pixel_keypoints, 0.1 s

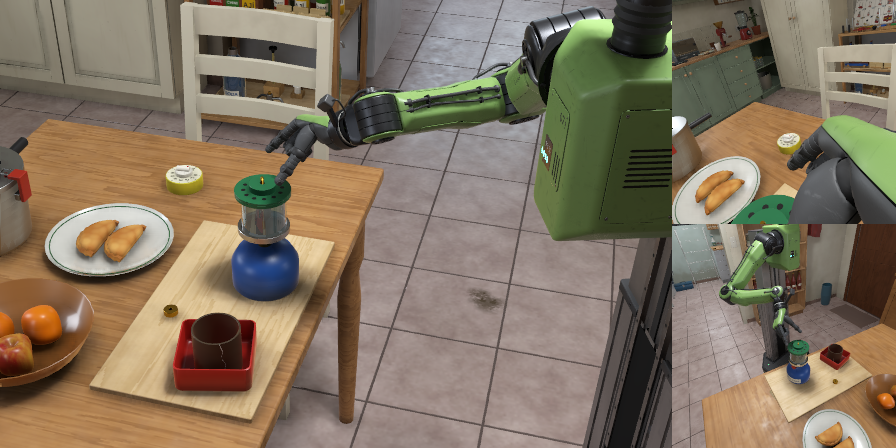R -103 -107 1610, -71 65 27, -20 -55 81, 66, tips 15 -9 124, 15 101 125, 6 43 74, -10 40 66. Base. Camera 1086, 1 -83 -56

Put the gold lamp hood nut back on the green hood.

R493324493446412497442377495t500501500i500500500m500500500r500500500 B500500500
